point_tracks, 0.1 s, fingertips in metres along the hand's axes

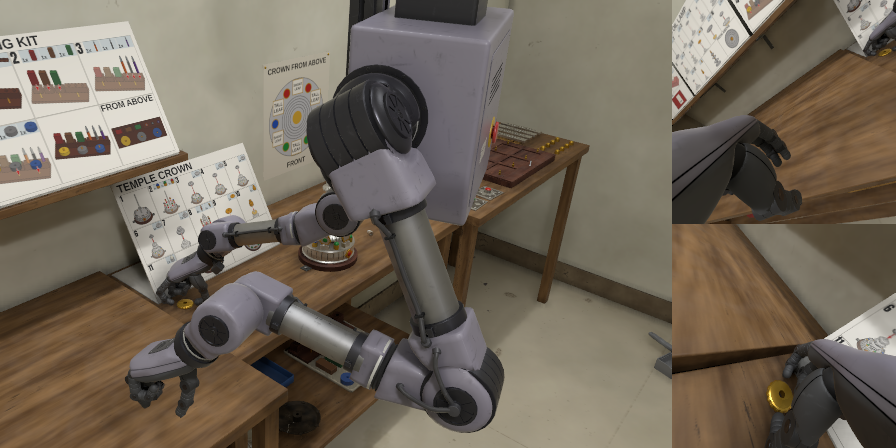R -362 193 1544, -7 89 45, -100 -7 0, 29, tips 16 16 109, 24 77 110, 5 43 74, -11 40 66, -27 37 60. L -258 268 971, -12 90 41, 92 26 -29, 40, tips 15 -19 124, 23 -75 125, 5 -74 125, -11 -40 66, -27 -38 59. Base. Camera 888, 5 -89 -45
0: (182.1, 260.1, 1.491)
1: (194.3, 304.2, 1.544)
2: (173.9, 302.7, 1.544)
3 thumb: (0.016, 0.016, 0.109)
4 index: (0.024, 0.077, 0.110)
5 middle: (0.005, 0.043, 0.074)
6 ring: (-0.011, 0.040, 0.066)
7 little: (-0.027, 0.037, 0.060)
10: (165.2, 334.9, 0.922)
11: (181.1, 407.7, 0.962)
12: (147.5, 394.3, 0.980)
13 thumb: (0.015, -0.019, 0.124)
14 index: (0.023, -0.075, 0.125)
15 middle: (0.005, -0.074, 0.125)
16 ring: (-0.011, -0.040, 0.066)
17 little: (-0.027, -0.038, 0.059)
base: (0.000, 0.000, 0.000)

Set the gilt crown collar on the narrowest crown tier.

0: (182.2, 260.7, 1.491)
1: (194.4, 304.7, 1.545)
2: (174.0, 303.2, 1.545)
5 middle: (0.005, 0.043, 0.075)
7 little: (-0.027, 0.038, 0.060)
10: (165.2, 334.8, 0.922)
11: (181.2, 407.8, 0.962)
12: (147.3, 394.2, 0.980)
16 ring: (-0.012, -0.040, 0.066)
